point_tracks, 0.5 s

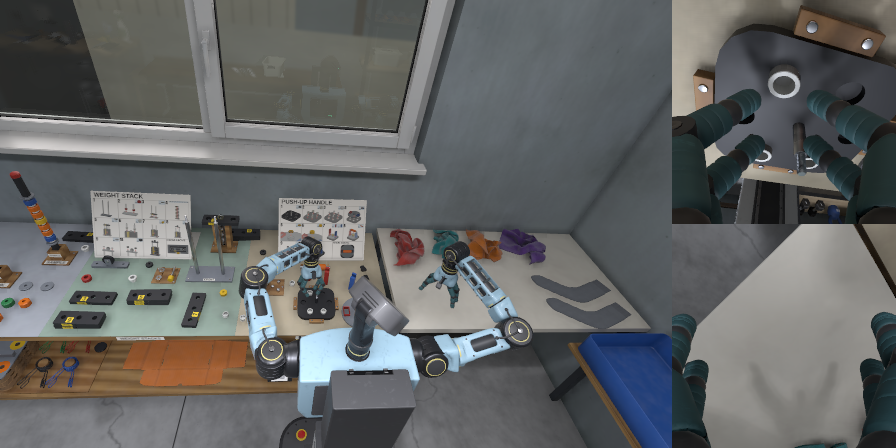R 400 270 1359, -10 77 63, -80 -44 40, 112, tips 19 -66 131, 19 66 131, -19 66 131, -19 -66 131. L -106 287 1501, -3 89 45, 94 -13 32, 29, tips 19 23 131, 19 -23 131, -19 -22 131, -19 23 131. Base. Camera 1236, 10 -77 -64
0: (447.0, 271.2, 1.283)
1: (453.5, 301.2, 1.332)
2: (422.3, 283.7, 1.386)
3: (0.019, -0.066, 0.131)
4: (0.019, 0.066, 0.131)
5: (-0.019, 0.066, 0.131)
6: (-0.019, -0.066, 0.131)
10: (310.3, 266.2, 1.447)
11: (315.7, 288.6, 1.509)
12: (304.7, 290.7, 1.493)
13: (0.019, 0.023, 0.131)
14: (0.019, -0.023, 0.131)
15: (-0.019, -0.022, 0.131)
16: (-0.019, 0.023, 0.131)
base: (0.000, 0.000, 0.000)

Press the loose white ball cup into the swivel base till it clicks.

0: (446.9, 271.2, 1.283)
1: (453.5, 301.1, 1.333)
2: (422.3, 283.7, 1.386)
10: (310.3, 267.4, 1.449)
11: (313.9, 290.0, 1.508)
12: (306.6, 291.4, 1.497)
13: (0.019, 0.015, 0.131)
14: (0.019, -0.015, 0.131)
15: (-0.019, -0.014, 0.131)
16: (-0.019, 0.013, 0.131)
